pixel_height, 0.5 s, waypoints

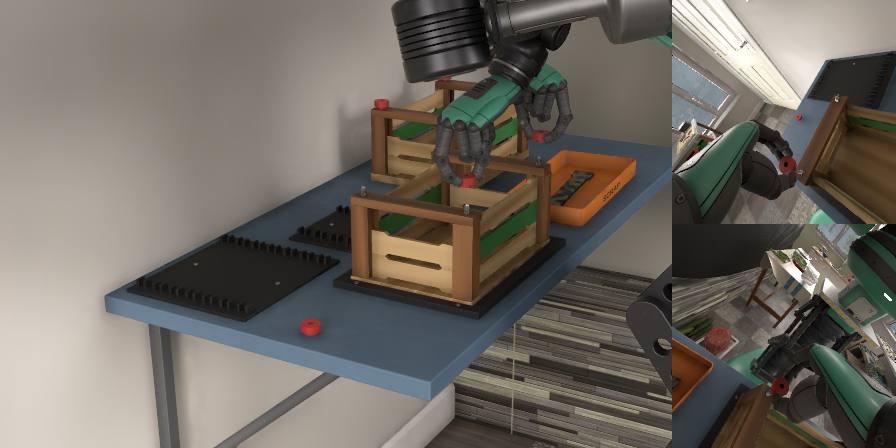R 300 475 1662, 1 100 0, 86 -1 -51, 19, tips 15 31 124, 24 65 125, 6 63 124, -10 43 56, -22 41 51. L 162 470 1452, 0 100 0, 90 0 44, 19, tips 15 -29 124, 24 -62 126, 7 -64 125, -10 -43 56, -22 -42 51. Base. Camera 667, -1 35 94, 100 3 0

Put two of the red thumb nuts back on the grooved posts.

R538134186500500500486t502513496i499493498m500495498r500500500l501499501 L464177190500500500485t501489497i499504499m500507498r500500500l500500500 B500500500
